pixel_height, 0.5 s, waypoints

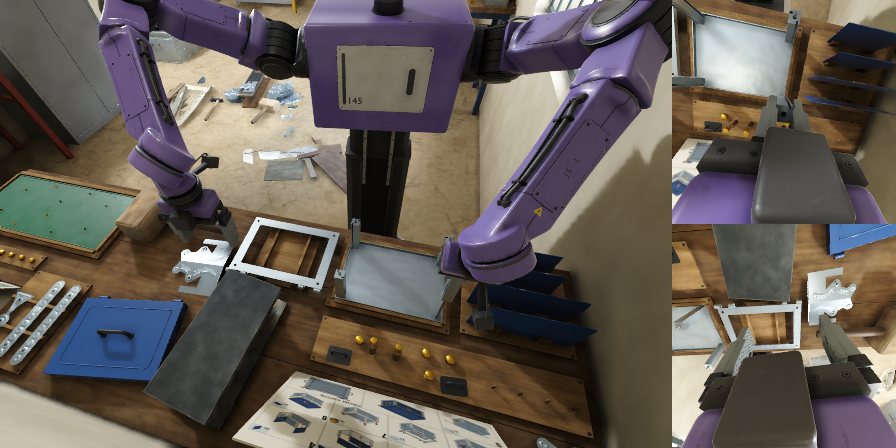R -288 523 391, 0 100 0, -99 0 14, 94. L 211 543 303, 10 93 35, 96 1 -28, 22. Base. Camera 765, -3 78 62, 100 4 0

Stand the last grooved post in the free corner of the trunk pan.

R209235241 L451285168500500500478 B500500500
